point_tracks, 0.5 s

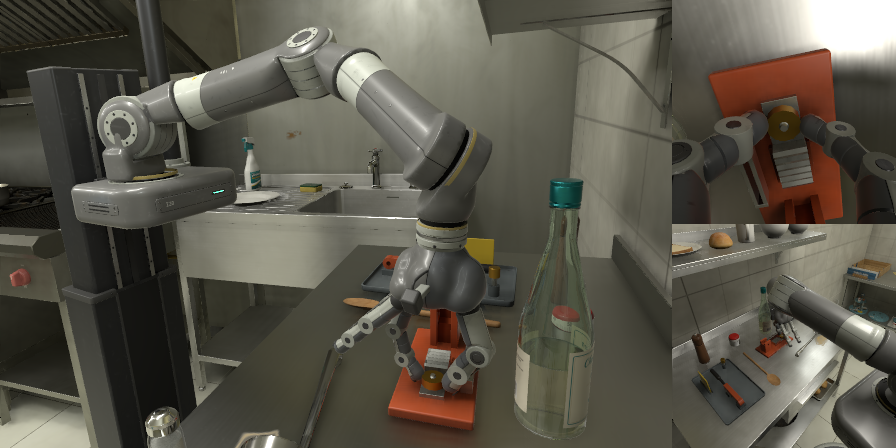R 128 192 594, 1 96 28, -83 -15 53, 25, tips 0 -25 176, 30 125 157, 0 23 179, -30 125 157. Camera 389, -5 -97 -25
0: (437.4, 284.8, 0.561)
1: (449.0, 374.5, 0.582)
2: (416.4, 363.4, 0.606)
3: (0.000, -0.025, 0.176)
4: (0.030, 0.125, 0.157)
5: (0.000, 0.023, 0.179)
6: (-0.030, 0.125, 0.157)

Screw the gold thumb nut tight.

0: (436.8, 286.0, 0.560)
1: (441.8, 373.4, 0.587)
2: (422.0, 366.5, 0.602)
3: (0.000, 0.000, 0.164)
4: (0.030, 0.114, 0.166)
5: (0.000, -0.016, 0.157)
6: (-0.030, 0.113, 0.166)
